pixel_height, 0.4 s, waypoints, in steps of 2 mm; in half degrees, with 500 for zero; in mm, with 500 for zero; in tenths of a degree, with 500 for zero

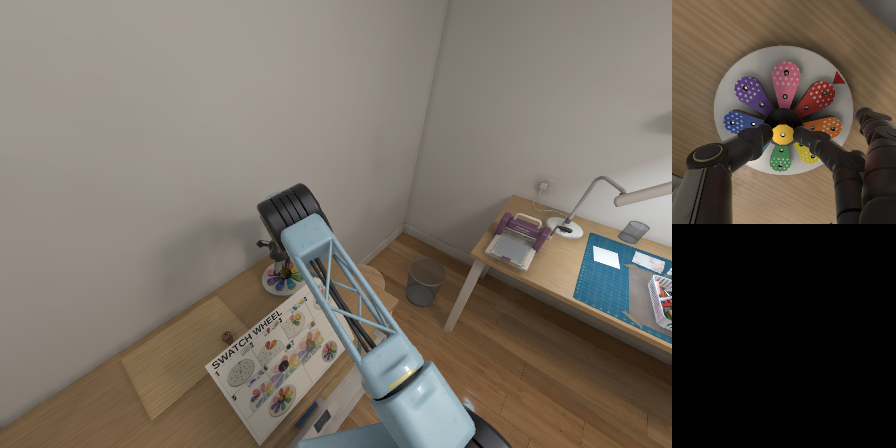R -226 899 799, -1 100 -1, 22 1 98, 24, tips 0 -26 176, 30 95 176, 0 21 177, -30 100 175. Base. Camera 1757, 0 63 78, 100 0 0

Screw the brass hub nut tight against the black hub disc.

R284269428500591499486t500509497i500500500m500488496r500500500 B500500500
